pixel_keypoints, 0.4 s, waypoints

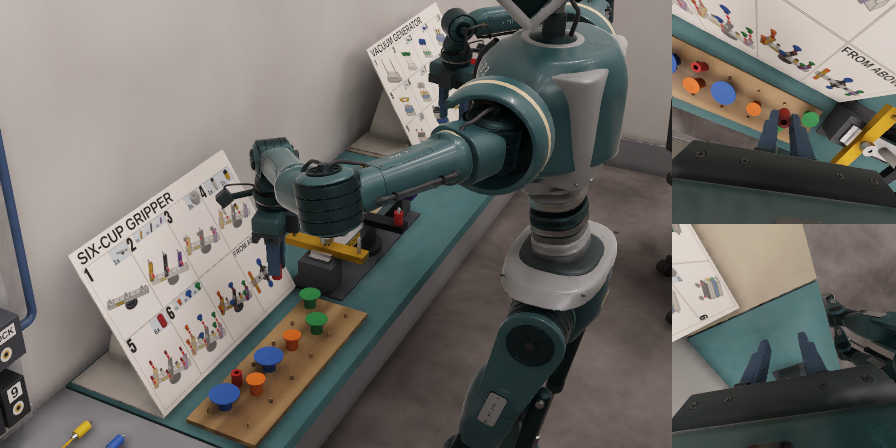R 263 -245 2112, 1 86 51, 79 30 -53, 39. L -103 72 1639, 0 87 50, 25 -48 84, 16. Base. Camera 1027, 0 -86 -50

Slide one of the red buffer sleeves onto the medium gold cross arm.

R618261500604331500626341500 L453385578457468570452475580
